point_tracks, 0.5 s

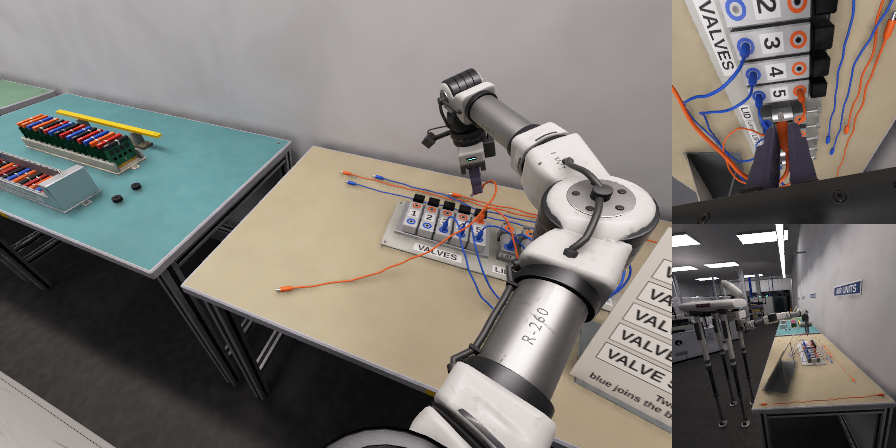R 328 -88 700, 39 74 55, 27 -66 70, 10. Base. Camera 592, 0 -73 -69
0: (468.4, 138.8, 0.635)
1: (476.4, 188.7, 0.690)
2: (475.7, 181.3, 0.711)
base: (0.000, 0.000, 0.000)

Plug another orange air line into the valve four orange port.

0: (450.0, 171.6, 0.673)
1: (471.0, 197.4, 0.747)
2: (465.8, 192.6, 0.761)
